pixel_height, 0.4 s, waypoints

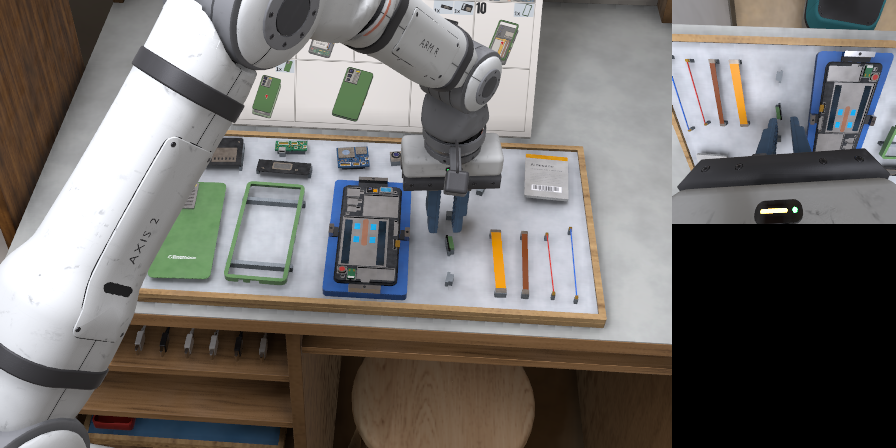R 122 859 830, 0 100 0, -100 0 -3, 18. Base. Camera 912, -1 72 69, 100 1 0

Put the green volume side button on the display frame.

R449222047501497500500 B500500500
